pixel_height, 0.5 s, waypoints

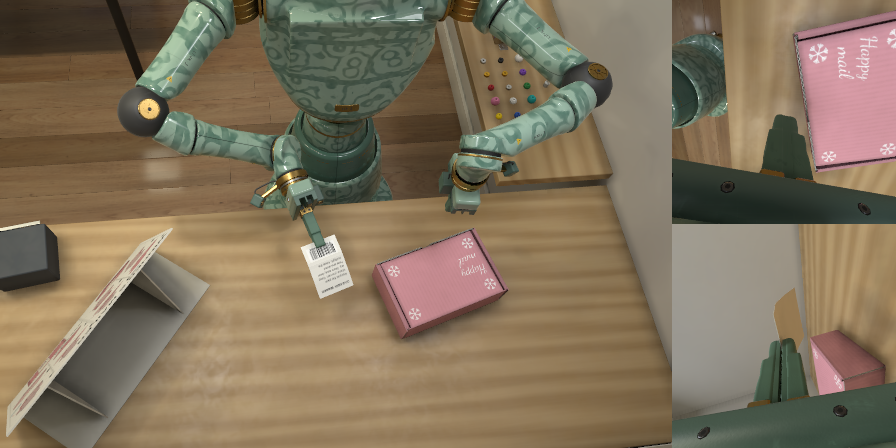R 35 1083 462, 40 18 -90, -8 98 16, 0. L 311 1055 541, 0 100 1, -3 1 -100, 0. Base. Camera 1243, 6 91 42, 100 -7 0

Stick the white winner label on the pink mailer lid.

R317241160500500500499 L450204188500500500501 B534539517
